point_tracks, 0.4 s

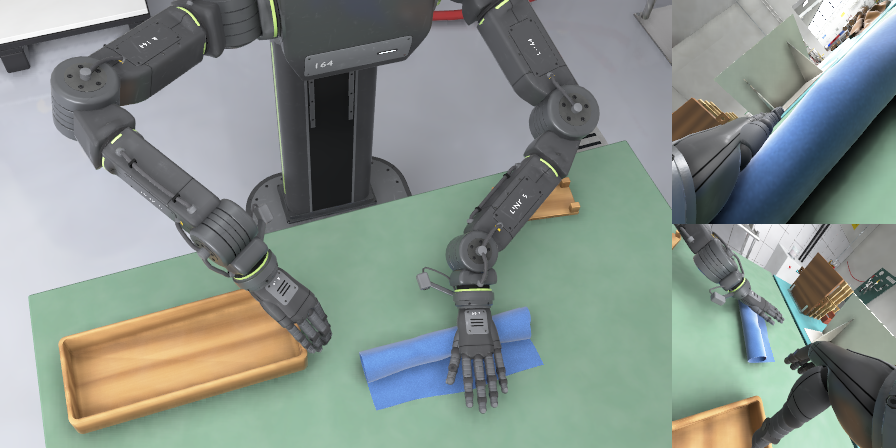R -58 141 1189, 0 55 83, 86 42 -28, 81, tips 12 -11 103, 18 89 104, 3 90 105, -10 90 102, -24 87 86. L 209 248 1293, 1 87 49, -3 -49 87, 26, tips 47 -86 64, 22 -120 82, 4 -129 86, -15 -122 82, -33 -104 71. Base. Camera 1207, 0 -55 -83
0: (292.2, 277.8, 1.089)
1: (267.6, 302.8, 1.203)
2: (325.2, 333.9, 1.175)
3: (0.012, -0.011, 0.103)
4: (0.018, 0.089, 0.104)
5: (0.003, 0.090, 0.105)
6: (-0.010, 0.090, 0.102)
7: (-0.024, 0.087, 0.086)
10: (470.7, 316.3, 1.234)
11: (462.8, 368.1, 1.313)
12: (467.6, 386.7, 1.273)
13: (0.047, -0.086, 0.064)
14: (0.022, -0.120, 0.082)
15: (0.004, -0.129, 0.086)
16: (-0.015, -0.122, 0.082)
17: (-0.033, -0.104, 0.071)
base: (0.000, 0.000, 0.000)

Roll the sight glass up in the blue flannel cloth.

0: (292.3, 277.8, 1.089)
1: (267.7, 302.8, 1.203)
2: (325.4, 333.8, 1.175)
3: (0.013, -0.011, 0.103)
4: (0.018, 0.090, 0.104)
5: (0.003, 0.089, 0.105)
7: (-0.024, 0.088, 0.086)
10: (473.5, 324.0, 1.229)
11: (466.1, 376.5, 1.306)
12: (471.0, 394.8, 1.267)
13: (0.047, -0.087, 0.063)
17: (-0.034, -0.105, 0.070)
